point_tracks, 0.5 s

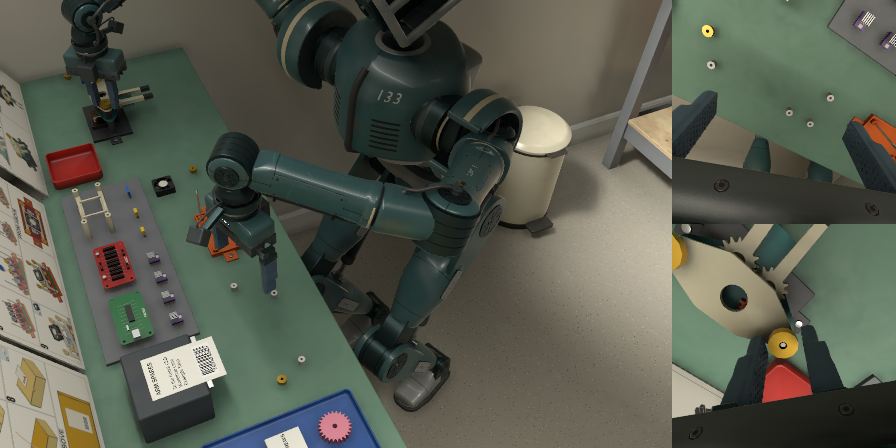R -492 -263 1528, -2 69 72, 98 14 -11, 31. L -142 60 1115, -2 69 72, -68 -54 50, 110. Base. Camera 1839, 2 -69 -72
0: (91.5, 51.0, 1.441)
1: (93.2, 98.2, 1.531)
2: (115.7, 101.0, 1.525)
10: (237.6, 206.5, 1.029)
11: (219.0, 238.4, 1.148)
12: (270.0, 285.6, 1.083)
base: (0.000, 0.000, 0.000)

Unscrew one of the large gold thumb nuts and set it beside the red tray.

0: (91.1, 50.7, 1.441)
1: (97.8, 97.5, 1.532)
2: (110.4, 101.0, 1.524)
10: (237.7, 206.9, 1.029)
11: (219.1, 238.7, 1.148)
12: (270.1, 285.9, 1.083)
